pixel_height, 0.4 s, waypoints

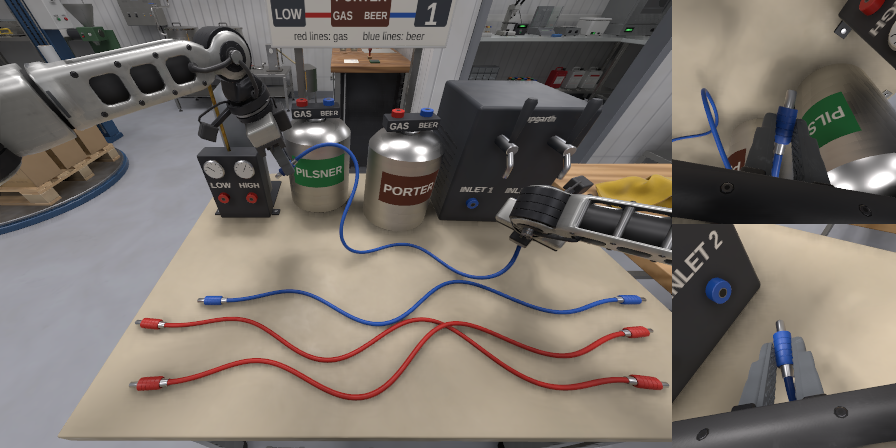R 429 375 392, 56 68 46, 63 0 -77, 16. L -101 245 458, 27 93 23, -30 -15 94, 16. Base. Head 1 42. Camera 447, 0 67 75, 100 0 0

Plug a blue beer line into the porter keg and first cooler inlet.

R512226078499457509484 L342121278515483459484 B500500500 E499500
